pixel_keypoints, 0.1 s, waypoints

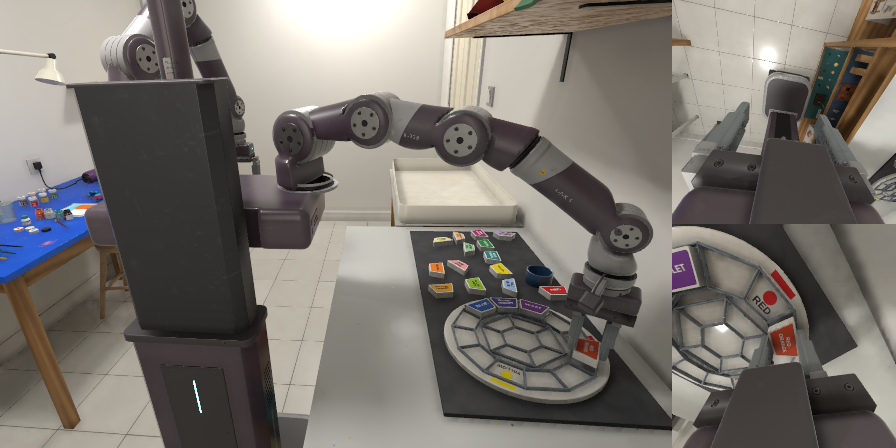R 439 211 664, 2 92 39, 81 21 -55, 36. L -286 -117 1142, 4 92 38, 99 1 -12, 94. Base. Camera 1342, -4 -92 -38

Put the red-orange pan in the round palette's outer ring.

R764601508733680503763696512 L399381500423440500386440500 B500500500
